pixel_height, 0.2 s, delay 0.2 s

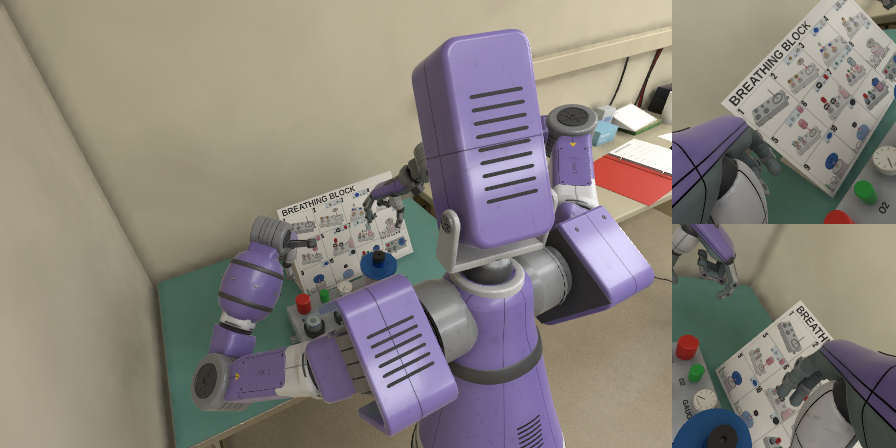R 90 613 802, -1 100 -2, -88 0 47, 62, tips 15 8 125, 24 86 126, 6 86 125, -10 40 66. L -155 668 698, 0 100 0, 5 0 -100, 41, tips 15 -8 118, 15 -85 118, 6 -44 74, -10 -40 66. Base. Camera 910, -4 61 79, 100 7 0

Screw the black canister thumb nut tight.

R387199351500499500501t500500500i500500500m500500500r500500500 L292265242500500500501t500500500i500500500m500500499r500500500 B500500500
